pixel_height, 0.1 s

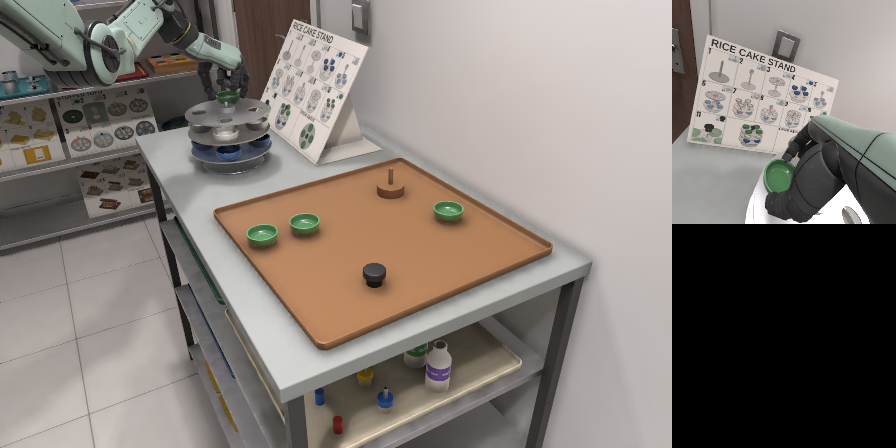R -277 403 1318, -2 97 26, 99 -1 11, 33, tips 19 19 149, 19 90 150, 8 54 76, -14 51 67. Base. Camera 562, -2 51 86, 100 3 0

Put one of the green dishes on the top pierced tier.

R227091159500500500501t500499500i501501500m500499501r500500500 B500500500
